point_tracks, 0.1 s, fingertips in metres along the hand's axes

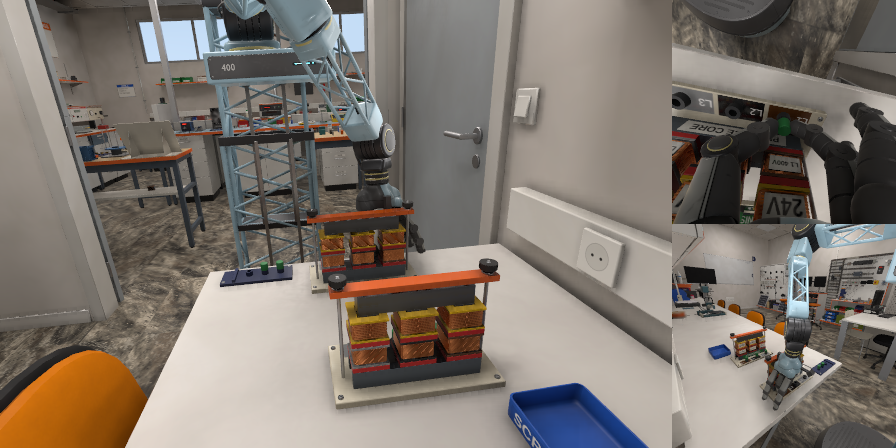R 122 68 926, 11 96 24, 96 -16 24, 11, tips 0 -18 175, 30 94 176, 0 16 177, -30 95 176. Camera 430, -6 -94 -34
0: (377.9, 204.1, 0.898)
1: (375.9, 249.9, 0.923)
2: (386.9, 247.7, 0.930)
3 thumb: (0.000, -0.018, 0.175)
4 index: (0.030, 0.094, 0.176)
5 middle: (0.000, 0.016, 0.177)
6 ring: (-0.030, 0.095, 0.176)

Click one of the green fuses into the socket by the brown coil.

0: (378.0, 206.4, 0.900)
1: (377.9, 251.6, 0.926)
2: (385.0, 250.2, 0.931)
3 thumb: (0.000, 0.011, 0.160)
5 middle: (0.000, -0.028, 0.150)
6 ring: (-0.030, 0.094, 0.176)
